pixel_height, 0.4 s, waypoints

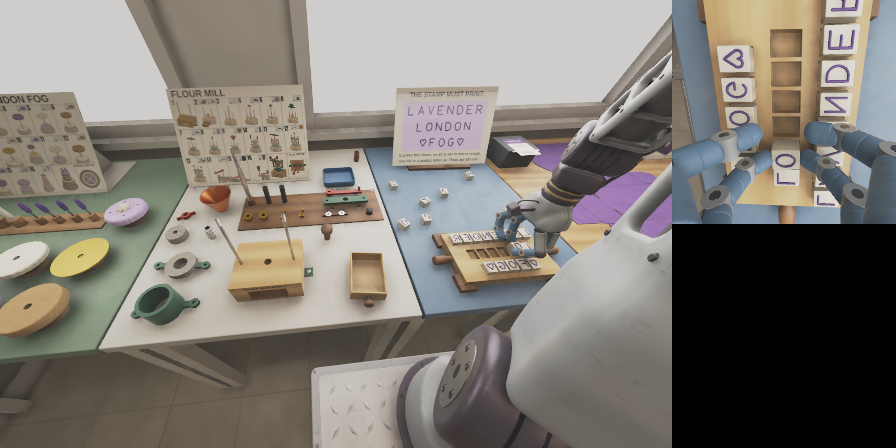R 433 440 332, -4 100 -5, -12 5 99, 33, tips 18 -25 130, 18 24 131, -18 21 147, -18 -19 147. Base. Camera 489, 0 73 68, 100 0 0

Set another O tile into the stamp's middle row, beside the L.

R511246047505500495501t500500500i500501500m500495499r500506498 B500499500
